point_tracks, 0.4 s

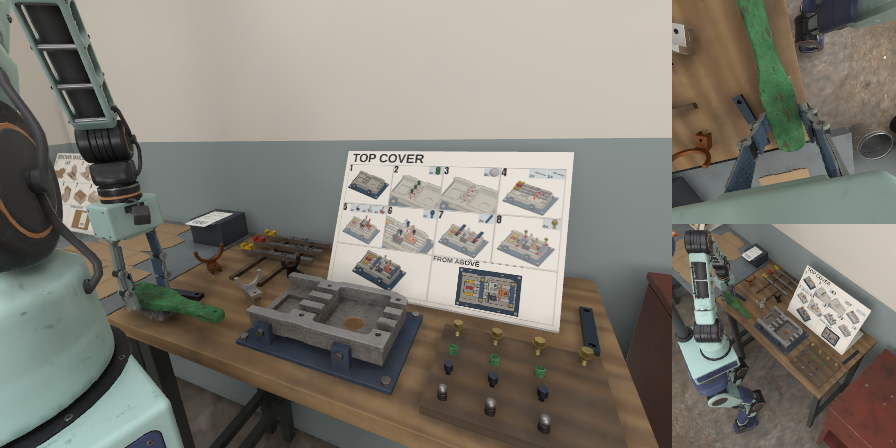R -361 127 653, 7 94 33, -45 33 -83, 51. Base. Camera 360, -6 -94 -34
0: (130.7, 231.1, 0.613)
1: (163.3, 280.7, 0.683)
2: (129.7, 298.7, 0.624)
base: (0.000, 0.000, 0.000)

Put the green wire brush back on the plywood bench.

0: (131.2, 232.1, 0.614)
1: (161.2, 283.0, 0.678)
2: (133.5, 298.0, 0.629)
